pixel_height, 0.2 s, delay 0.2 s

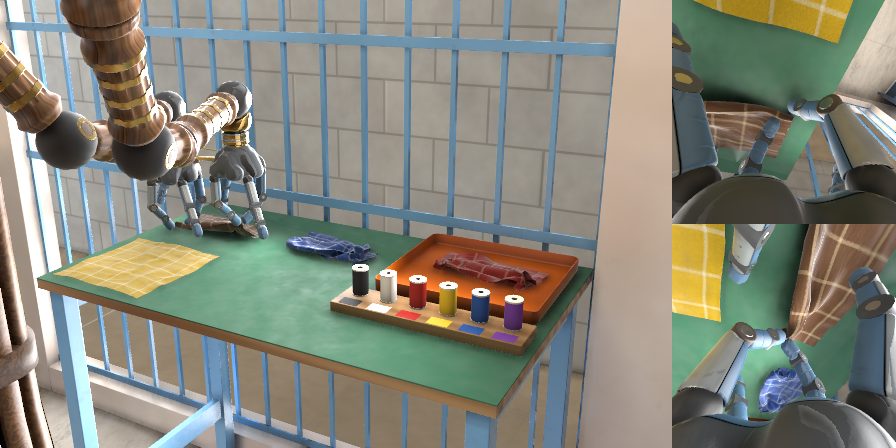R -235 584 1714, 0 100 0, 87 0 49, 0, tips 0 -10 175, 116 0 177, -1 9 174, -126 0 173. L -402 619 1811, 0 100 0, -87 0 -49, 25, tips 0 21 179, 144 0 159, 0 -23 179, -146 0 157. Base. Camera 618, -1 33 94, 100 2 0

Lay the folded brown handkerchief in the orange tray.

R240218034t500517489i500500499m501476481r497500498 L179220000500500500490t500495500i502500498m500506500r500500501 B500500500
